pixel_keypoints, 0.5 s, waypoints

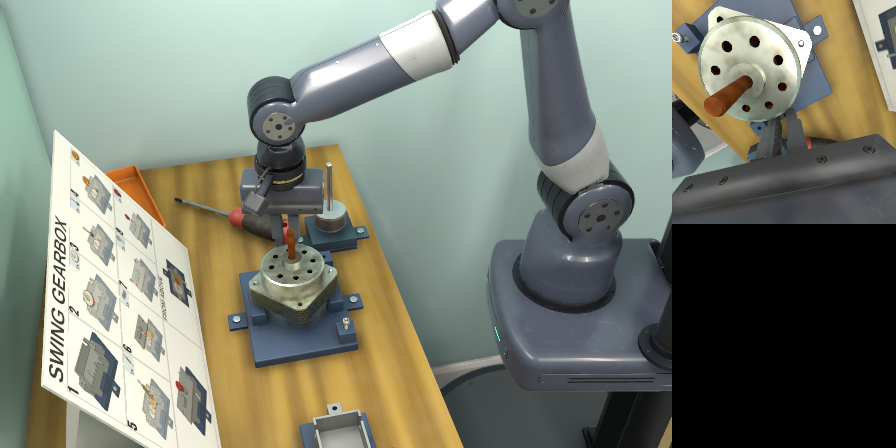R -71 29 1082, 2 77 64, -100 0 4, 10. Base. Camera 791, -1 -77 -63

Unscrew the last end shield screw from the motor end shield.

R442430499454524506440535493 B500500500
